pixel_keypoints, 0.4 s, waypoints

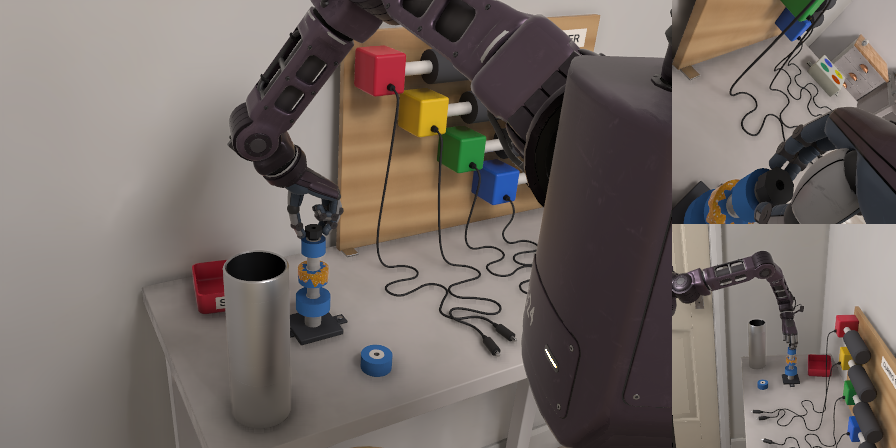R -35 7 1011, -1 89 45, 84 -23 48, 26, tips 13 19 104, 20 58 105, 5 58 106, -8 34 55, -18 33 50. Base. Camera 642, 2 -89 -45

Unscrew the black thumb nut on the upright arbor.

R477395501467510498486498503t500499500i499497500m500498500r500500499l500500500 B500500500
